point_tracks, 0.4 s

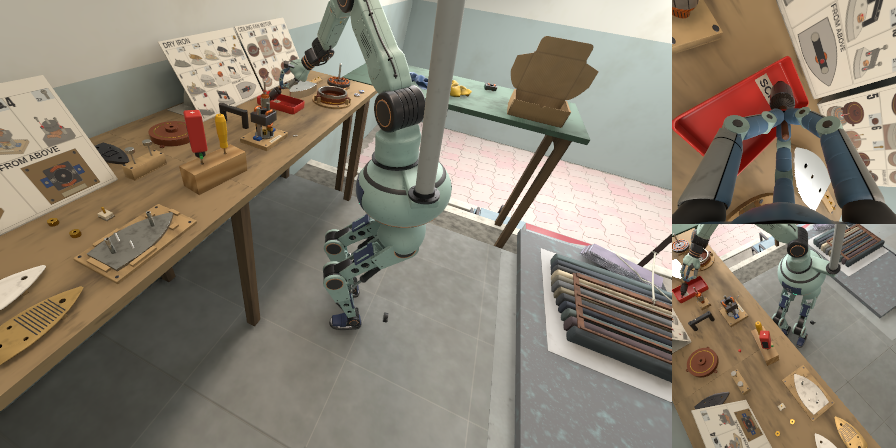R -238 -629 1423, -74 33 59, -2 -88 47, 2, tips 0 -9 146, 8 4 146, -9 5 146. Base. Camera 1412, 10 -75 -66
0: (300.4, 67.8, 1.353)
1: (282.5, 85.9, 1.418)
2: (282.7, 82.5, 1.429)
3: (0.000, -0.009, 0.146)
4: (0.008, 0.004, 0.146)
5: (-0.009, 0.005, 0.146)
base: (0.000, 0.000, 0.000)

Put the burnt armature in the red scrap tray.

0: (306.4, 78.2, 1.372)
1: (287.4, 94.1, 1.436)
2: (287.7, 91.0, 1.445)
3: (0.000, 0.000, 0.141)
4: (-0.008, -0.001, 0.137)
5: (0.005, -0.003, 0.137)
